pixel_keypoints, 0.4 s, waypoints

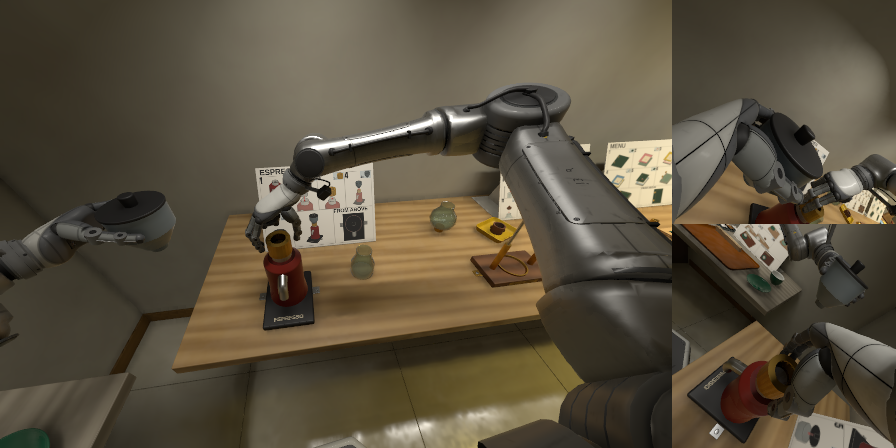R -142 43 557, 0 77 64, -95 20 -24, 71, tips 11 7 134, 26 94 135, 7 94 136, -11 43 71. L -383 -12 442, 92 -11 37, 37 59 -72, 98, tips 9 6 133, 25 -109 135, 7 -107 135, -11 -107 132. Base. Head -13 39. Camera 609, 0 -77 -63

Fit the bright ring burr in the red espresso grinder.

R432464497452509529431541463t500501500i500499500m500499500r500500500 L222500498298514511312469487t496456500i499519503m499518499r501505501 B500500500
